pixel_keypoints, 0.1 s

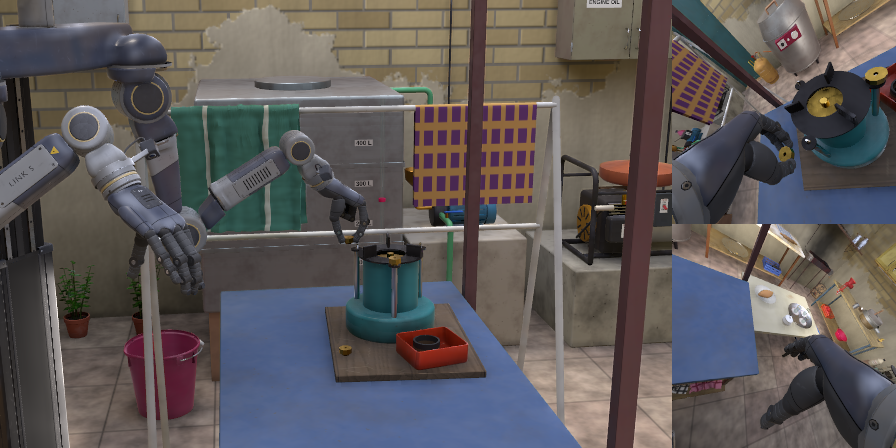R -251 77 1288, 0 97 26, 88 12 -46, 96, tips 15 -12 123, 21 106 124, 4 106 125, -13 107 122, -28 104 102. L 28 28 1967, 1 97 26, -93 10 -35, 17, tips 15 -31 124, 24 -61 125, 6 -64 125, -10 -43 56, -22 -42 51. Base. Camera 735, -1 -97 -26

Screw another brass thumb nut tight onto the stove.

R324458500298569500361586500 L517419482513500484522498481t501488497i499505499m500506498r500500500l501500501 B500500500
